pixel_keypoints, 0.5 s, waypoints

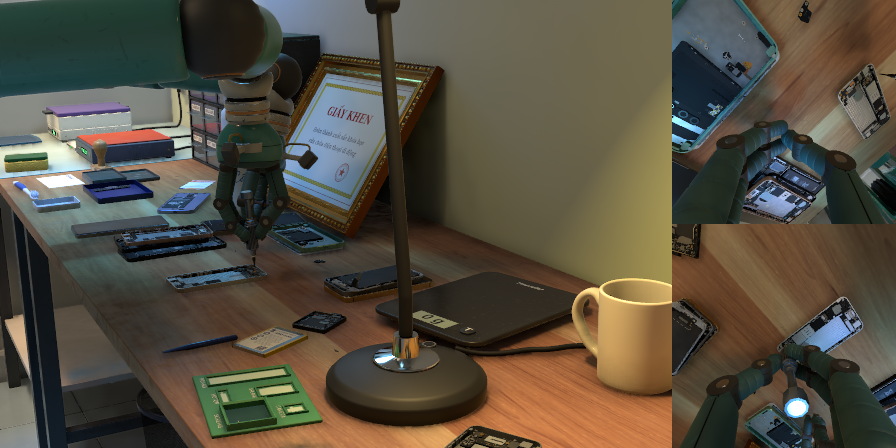R -113 6 1269, 3 97 24, -98 -2 20, 3, tips 0 -10 145, 12 10 146, -12 12 146. L -128 5 1426, -17 99 1, -34 -5 -94, 0, tips 0 6 145, 12 -4 146, -12 -3 146. Base. Camera 391, -2 -97 -25

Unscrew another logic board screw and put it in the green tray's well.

R411376501417508496413503506t500521489i500488495m500479490 L429389500t500498499i500502499m500502500 B500500500
